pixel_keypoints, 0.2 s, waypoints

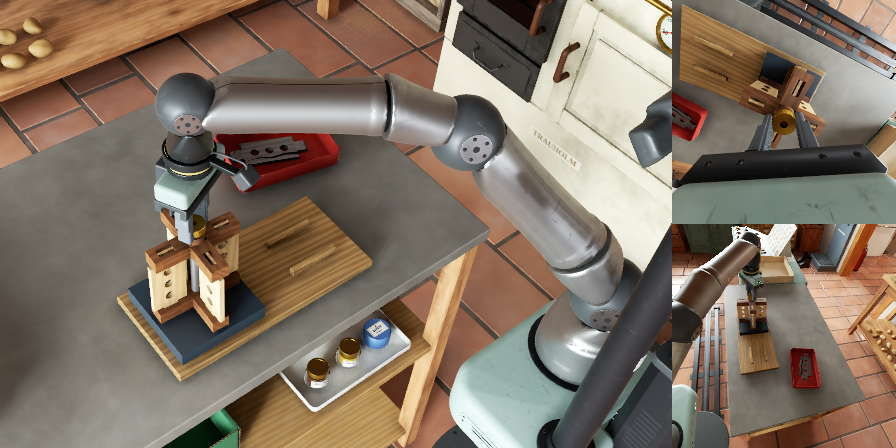R -200 1 1264, -9 65 75, -39 67 -63, 32. Base. Camera 1183, 9 -65 -75

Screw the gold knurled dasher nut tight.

R354410500363494491351504509 B500501500
